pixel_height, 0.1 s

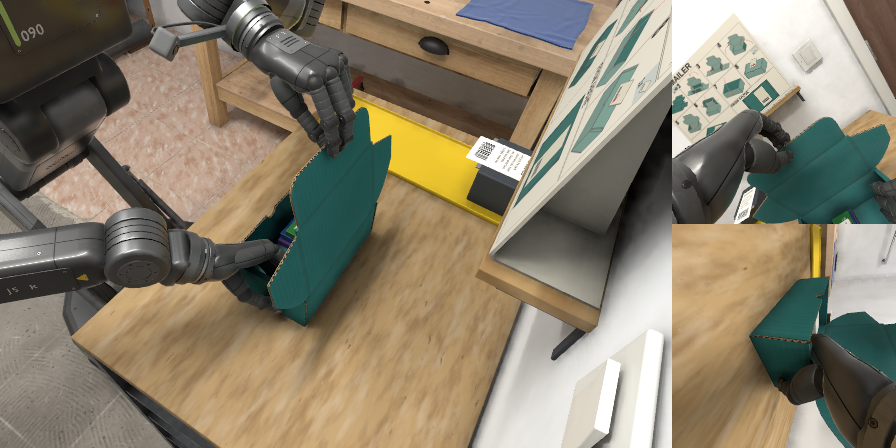R -49 583 325, 57 74 -36, 48 6 88, 4, tips 12 40 122, 20 59 125, 4 59 124, -12 58 122, -28 60 109. L 15 352 413, 42 85 -32, -66 53 53, 0, tips 16 -43 124, 24 -57 125, 7 -55 126, -10 -40 61, -21 -39 55. Base. Camera 611, 5 77 63, 100 -7 0

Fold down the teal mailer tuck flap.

R276300028500500500496t501518492i500488496m501495498r500497498l500500500 L315150238482500478500t501485494i498509497m498510495r500500498l500500498 B500500500
